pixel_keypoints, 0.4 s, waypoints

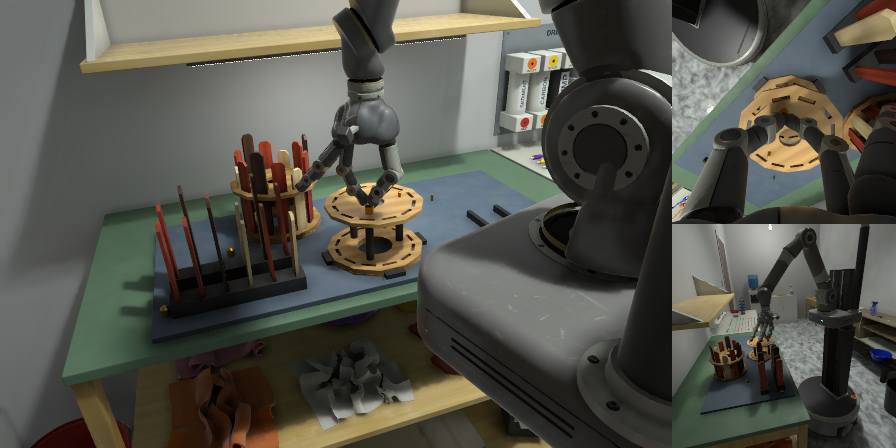R 59 -55 874, 6 89 46, -88 -17 43, 0, tips 0 -10 176, 30 123 158, 0 10 178, -30 124 157. Base. Camera 521, -6 -89 -46

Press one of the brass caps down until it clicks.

R529367506537463504525461506t500506498i500495504m500491497r500493506 B500500500
